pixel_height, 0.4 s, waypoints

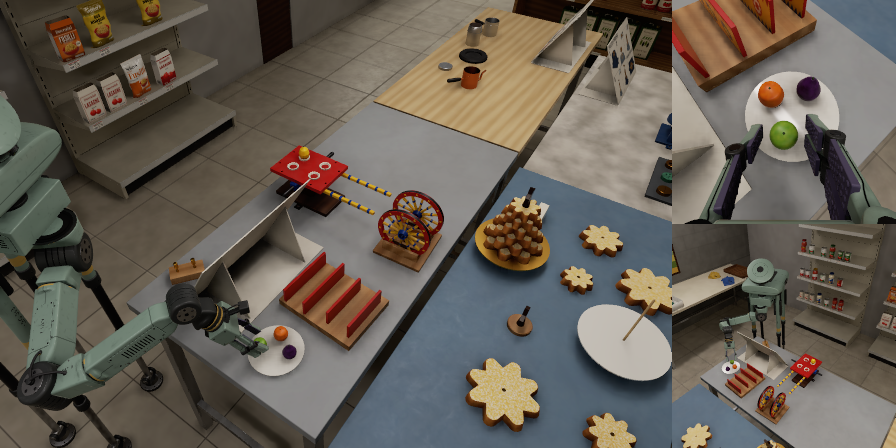R -206 1085 677, 54 83 15, 26 0 -96, 51. Base. Camera 1140, 0 70 71, 100 0 0

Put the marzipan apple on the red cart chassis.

R256342038500500500500 B500500500
